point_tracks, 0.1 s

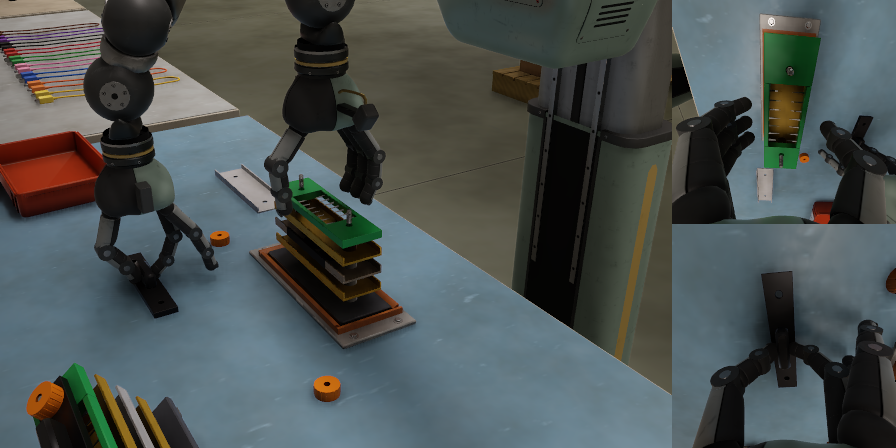R -241 56 933, 1 90 44, 87 -22 43, 8, tips 0 -14 144, 23 87 141, 0 12 146, -23 79 144. L -14 -37 882, 1 90 44, -87 23 -44, 80, tips 0 53 145, 23 -45 147, 0 -45 147, -23 -43 147. Base. Camera 488, -1 -90 -45
0: (131.7, 179.4, 0.881)
1: (133.4, 269.9, 0.927)
2: (155.3, 264.3, 0.940)
3: (0.000, -0.014, 0.144)
4: (0.023, 0.087, 0.141)
5: (0.000, 0.012, 0.146)
6: (-0.023, 0.079, 0.144)
10: (321.1, 93.9, 0.829)
11: (285.4, 200.7, 0.860)
12: (358.8, 183.3, 0.904)
13: (0.000, 0.053, 0.145)
14: (0.023, -0.045, 0.147)
15: (0.000, -0.045, 0.147)
16: (-0.023, -0.043, 0.147)
base: (0.000, 0.000, 0.000)

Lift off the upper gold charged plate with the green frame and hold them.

0: (132.1, 180.4, 0.882)
1: (137.0, 270.0, 0.930)
2: (152.5, 266.0, 0.939)
3: (0.000, -0.002, 0.140)
5: (0.000, -0.007, 0.137)
6: (-0.023, 0.078, 0.145)
10: (320.6, 103.3, 0.834)
11: (289.0, 208.2, 0.867)
12: (354.7, 192.3, 0.906)
13: (0.000, 0.046, 0.145)
14: (0.023, -0.041, 0.147)
15: (0.000, -0.042, 0.147)
16: (-0.023, -0.042, 0.147)
